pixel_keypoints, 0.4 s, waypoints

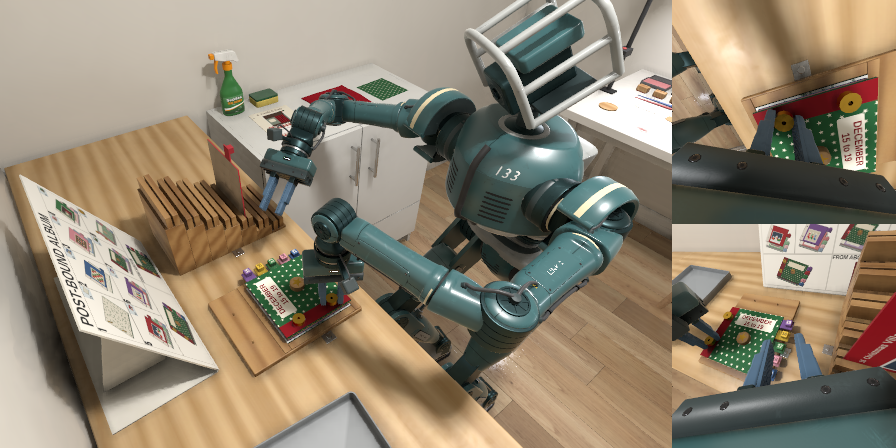R -138 -36 938, -35 92 -17, -91 -30 29, 28. L -9 148 874, -3 74 67, -99 5 -10, 24. Base. Camera 749, 2 -74 -67

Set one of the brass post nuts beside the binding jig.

R456400500 L496546499487614491502600506
